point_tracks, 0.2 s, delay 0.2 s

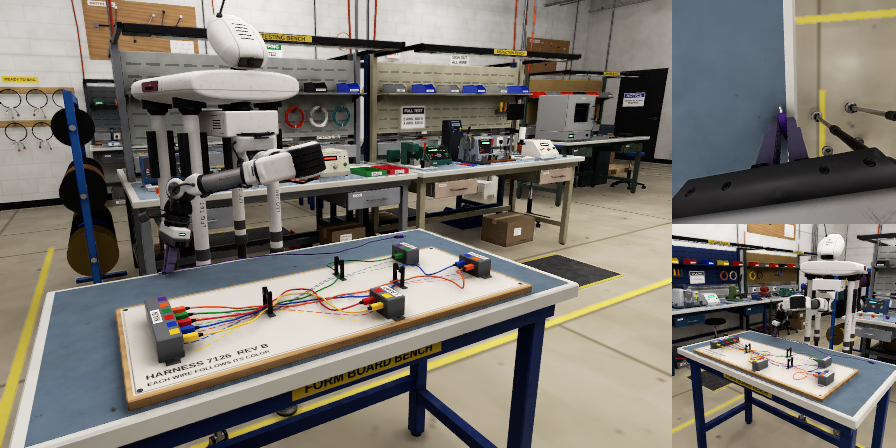R -469 122 1236, -19 98 8, -63 -19 75, 11. Base. Camera 437, -1 -97 -25
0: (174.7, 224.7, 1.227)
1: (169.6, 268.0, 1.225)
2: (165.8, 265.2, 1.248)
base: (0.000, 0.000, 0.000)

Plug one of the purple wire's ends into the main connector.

0: (173.1, 210.9, 1.216)
1: (167.3, 254.1, 1.218)
2: (164.8, 252.4, 1.233)
